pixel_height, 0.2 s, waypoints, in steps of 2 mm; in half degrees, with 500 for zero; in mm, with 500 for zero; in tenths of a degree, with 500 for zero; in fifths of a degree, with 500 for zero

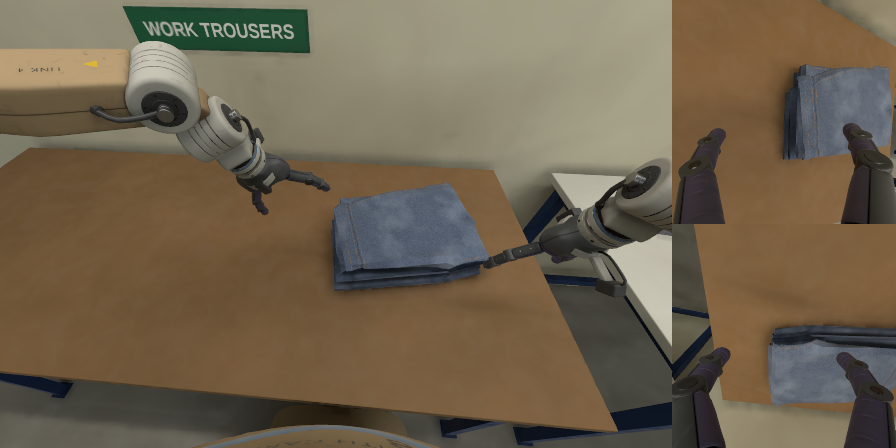R 349 425 281, -4 96 29, -100 -1 -10, 118, tips 0 -67 146, 0 67 147. L -91 399 420, 33 88 36, 92 -38 9, 126, tips 0 73 146, 0 -73 147. Base. Head 3 49. Camera 1415, 0 75 66, 100 0 0

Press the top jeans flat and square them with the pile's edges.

R528267496498499498502t500499500i500501500 L289200511498501500500t500501500i500499500 B500500500 E500498
